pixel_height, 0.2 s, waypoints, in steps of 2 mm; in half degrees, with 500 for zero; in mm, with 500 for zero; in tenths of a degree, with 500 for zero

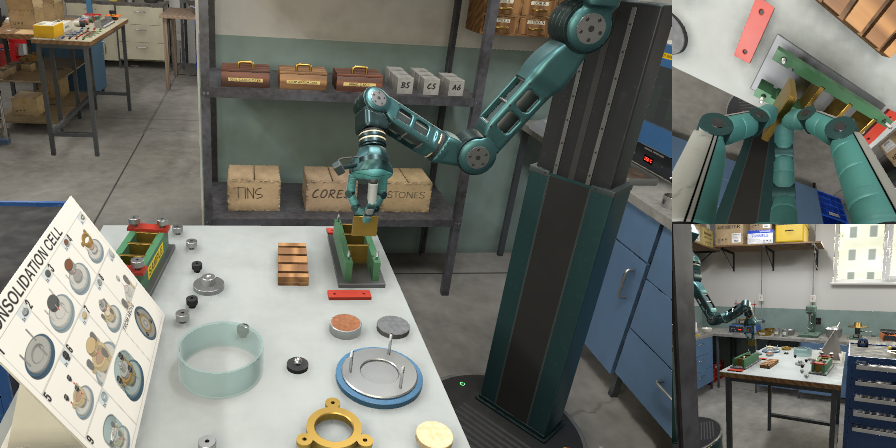R 103 531 1205, -2 100 -3, -12 2 99, 2, tips 0 -15 153, 6 3 150, -5 3 151. Base. Camera 1538, 3 42 91, 100 -7 0

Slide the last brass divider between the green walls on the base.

R364213503500501499535t500533478i468481469m533481468 B500500500
